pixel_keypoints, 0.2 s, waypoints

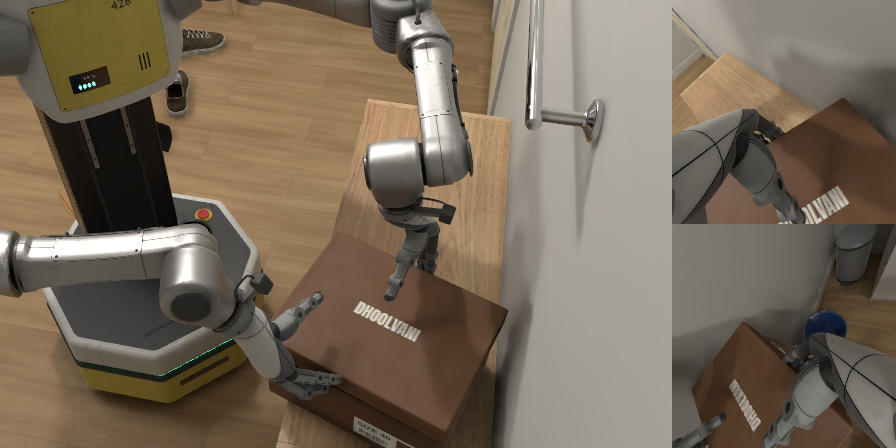R -16 168 1065, 69 -8 72, 13 99 -1, 104, tips 9 -10 133, 24 110 135, 6 111 135, -11 113 131. L 118 91 1156, -13 93 35, -48 25 -84, 104, tips 9 10 133, 25 -112 135, 7 -113 135, -12 -113 131. Camera 1126, 2 -66 -75

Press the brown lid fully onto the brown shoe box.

R429695505486610504496720506t500500500i500488503m501496501r500500500 L585480499557604502584571494t500500500i499509503m500512501r500501500
